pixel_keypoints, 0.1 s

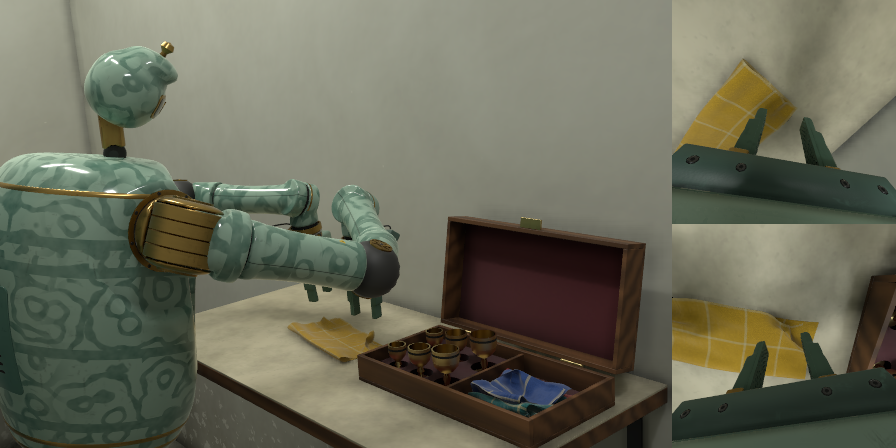R 59 171 1633, 10 97 21, 77 5 -64, 43. L -35 145 1779, 20 94 27, 53 -33 78, 44. Base. Camera 586, -8 -97 -21

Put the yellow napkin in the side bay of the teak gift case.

R523540503517623504541630503 L465524493485592495473611492 B500500500
